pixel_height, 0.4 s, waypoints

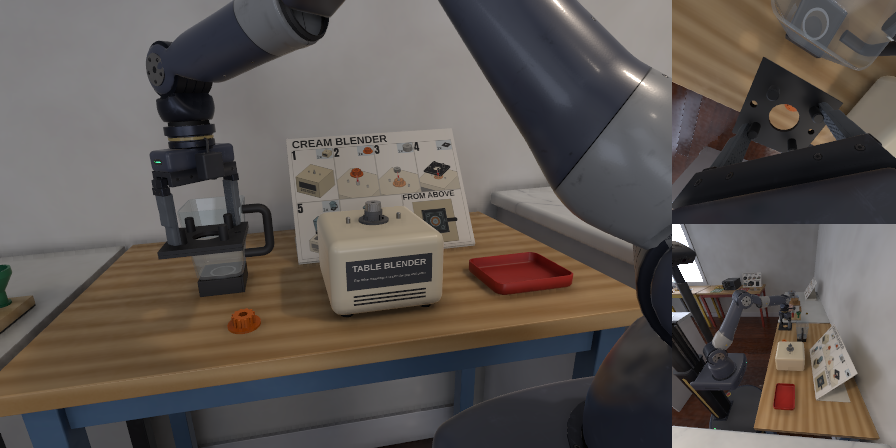R -209 166 560, 0 100 0, 59 0 81, 98. Camera 335, -2 29 96, 100 5 0

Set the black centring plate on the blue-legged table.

R167289077500500500490
